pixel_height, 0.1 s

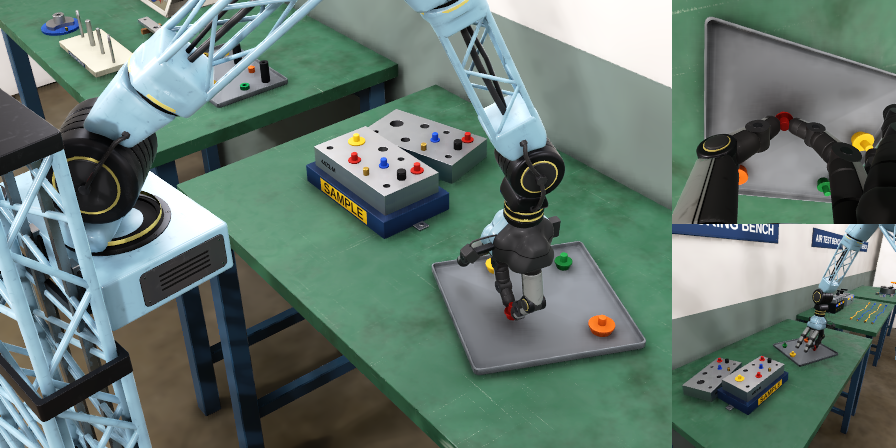R 226 991 1176, -2 100 7, -36 -7 93, 8, tips 0 -16 175, 30 118 163, 0 15 178, -30 118 163. Camera 1040, -4 57 82, 100 6 0

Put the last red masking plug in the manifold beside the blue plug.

R506279068500500500492t500507497i500492506m500487495r500492506
